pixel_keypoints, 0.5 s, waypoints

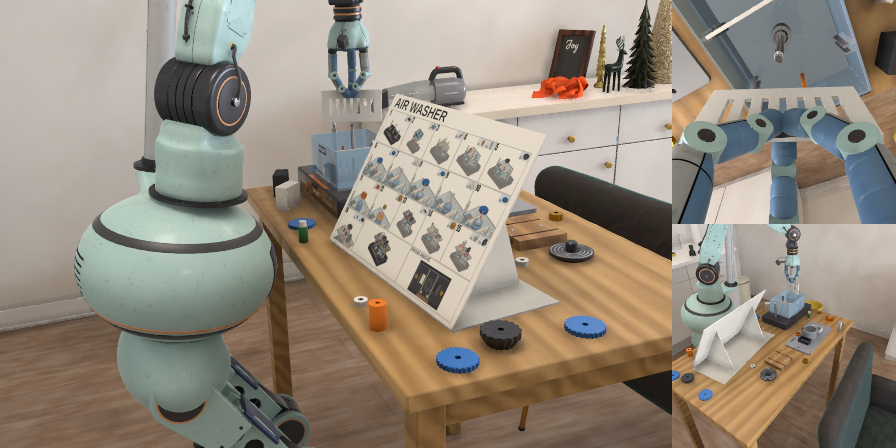R 32 -290 1585, 5 94 34, -78 -17 60, 1, tips 0 -8 146, 6 2 146, -9 5 147. Base. Camera 496, -4 -94 -34

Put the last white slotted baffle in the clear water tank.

R505232508510315510505314506t500510495i487495492m515490490 B500500500
